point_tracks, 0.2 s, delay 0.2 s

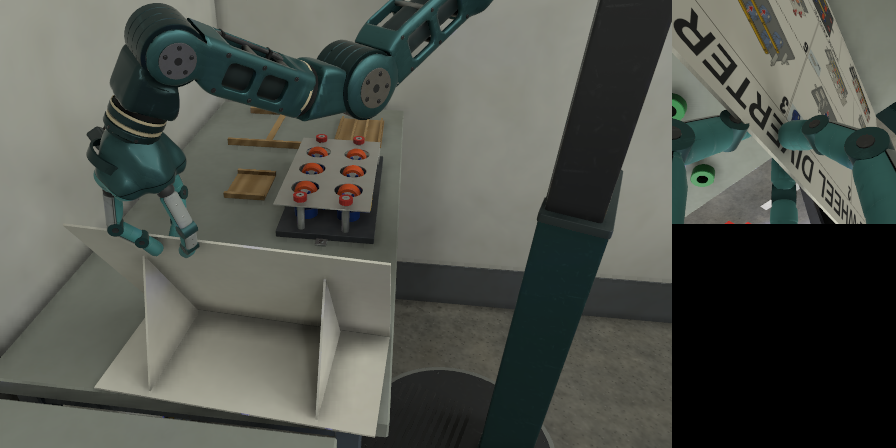R -204 19 654, 14 76 63, 94 -30 15, 18, tips 0 -24 152, 4 3 148, -21 12 153. Base. Camera 632, 1 -84 -55
0: (136.4, 158.0, 0.578)
1: (157.7, 242.6, 0.652)
2: (187.9, 233.5, 0.657)
3: (0.000, -0.024, 0.152)
4: (0.004, 0.003, 0.148)
5: (-0.021, 0.012, 0.153)
base: (0.000, 0.000, 0.000)

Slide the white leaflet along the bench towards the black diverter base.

0: (143.2, 134.5, 0.626)
1: (164.6, 215.5, 0.700)
2: (190.0, 210.5, 0.699)
3: (0.000, -0.023, 0.153)
4: (-0.001, 0.000, 0.144)
base: (0.000, 0.000, -0.001)
